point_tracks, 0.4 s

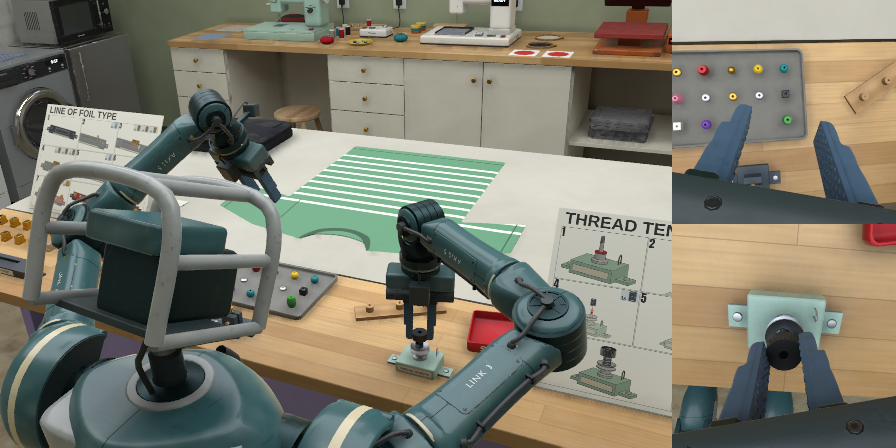R 144 183 1193, 4 90 43, 99 3 -17, 24. L -138 -62 1323, 37 62 69, 75 25 -62, 50. Base. Camera 764, -6 -90 -43
0: (419.6, 268.7, 1.142)
1: (406.0, 329.0, 1.197)
2: (431.9, 330.5, 1.190)
10: (233.3, 146.6, 1.240)
11: (275.5, 194.6, 1.302)
12: (250.5, 186.6, 1.345)
base: (0.000, 0.000, 0.000)

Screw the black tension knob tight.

0: (419.5, 269.2, 1.142)
1: (415.1, 327.6, 1.201)
2: (421.9, 333.3, 1.185)
10: (233.4, 146.7, 1.241)
11: (275.5, 194.7, 1.302)
12: (250.5, 186.7, 1.345)
